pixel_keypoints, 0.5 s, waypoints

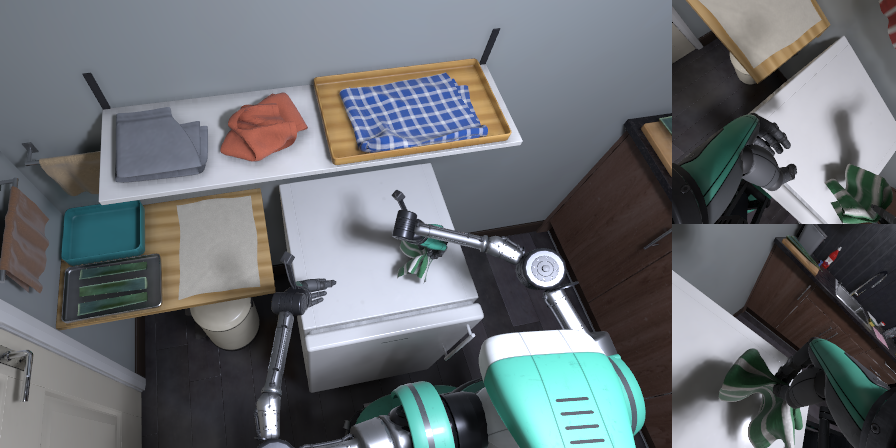R 261 62 1348, -3 47 88, 97 -19 14, 2, tips 15 34 125, 21 51 126, 4 51 126, -13 47 122, -28 49 109. L -25 160 1256, 76 -9 64, 63 -13 -77, 24, tips 15 -27 124, 21 -66 125, 4 -66 125, -12 -67 121, -27 -69 109. Base. Camera 1360, 4 -47 -88

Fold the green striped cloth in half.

R603494472593524476596520476t501514496i499493497m500497499r500500500l500500500 L453599501494586503486587498i500499501m500500500r500500500l499500501 B500500500
